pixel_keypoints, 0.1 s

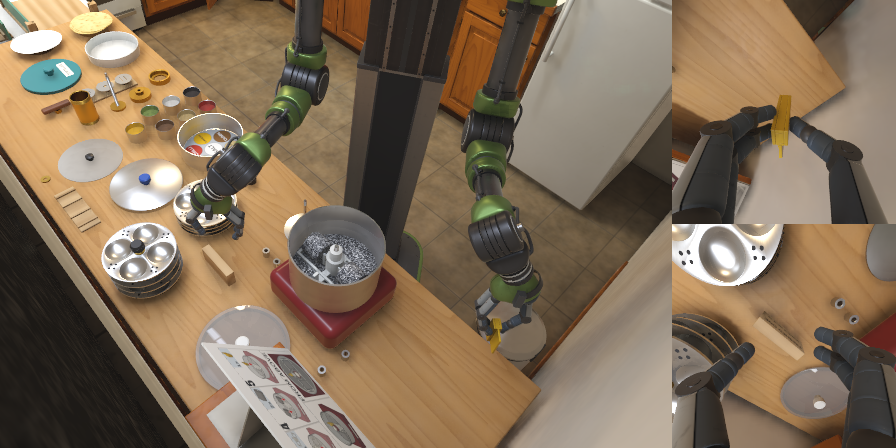R -284 16 1144, -5 60 79, 100 3 5, 65, tips 0 -42 145, 12 41 146, -12 41 146. L 325 206 956, -10 78 62, 99 15 -3, 11, tips 0 12 145, 12 -17 146, -12 -15 147. Base. Camera 1064, 5 -61 -79

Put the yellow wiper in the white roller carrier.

R375461500363508500401509500t500500500i500501500m500499500 L643556478628623480619619481t500488495i500510497m500511496 B500500500
